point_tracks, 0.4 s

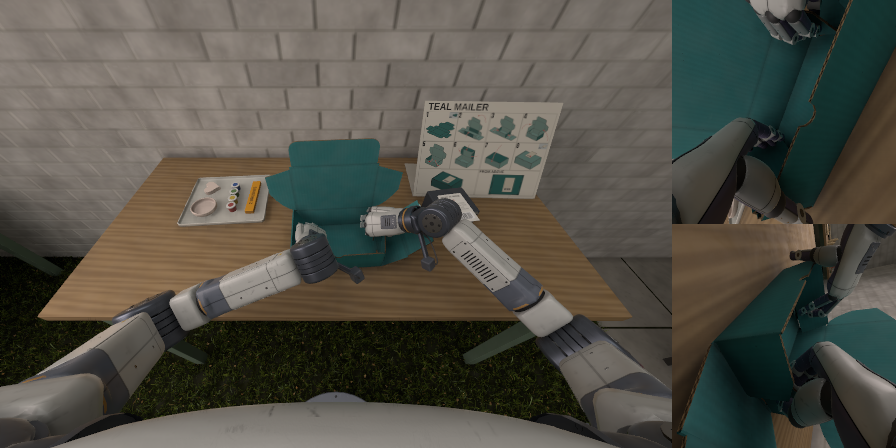R 111 16 705, -4 6 100, -100 3 -4, 0, tips 10 40 123, 20 53 125, 3 52 125, -13 55 120, -30 50 109. L -83 78 650, -43 46 78, -25 77 -59, 96, tips 15 10 124, 21 -102 125, 4 -104 125, -11 -107 121, -28 -103 103. Base. Head 0 50. Camera 1367, 0 -65 -76
0: (382.4, 226.6, 0.585)
1: (376.3, 228.3, 0.705)
2: (369.5, 228.5, 0.704)
3: (0.010, 0.040, 0.123)
4: (0.020, 0.053, 0.125)
5: (0.003, 0.052, 0.125)
6: (-0.013, 0.055, 0.120)
7: (-0.030, 0.050, 0.109)
10: (321.2, 232.7, 0.557)
11: (296.8, 270.9, 0.615)
12: (310.7, 234.8, 0.684)
13: (0.015, 0.010, 0.124)
14: (0.021, -0.102, 0.125)
15: (0.004, -0.104, 0.125)
16: (-0.011, -0.107, 0.121)
17: (-0.028, -0.103, 0.103)
base: (0.000, 0.000, 0.000)
head: (0.001, 0.871)

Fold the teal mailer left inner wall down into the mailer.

0: (381.7, 229.4, 0.600)
1: (376.1, 231.5, 0.720)
2: (369.5, 231.8, 0.719)
3: (0.019, 0.067, 0.110)
4: (0.020, 0.039, 0.119)
5: (0.004, 0.045, 0.121)
7: (-0.027, 0.049, 0.108)
10: (321.3, 235.3, 0.566)
11: (292.7, 270.4, 0.622)
12: (308.7, 235.8, 0.692)
13: (0.015, 0.011, 0.123)
14: (0.021, -0.104, 0.125)
16: (-0.014, -0.104, 0.122)
17: (-0.028, -0.104, 0.103)
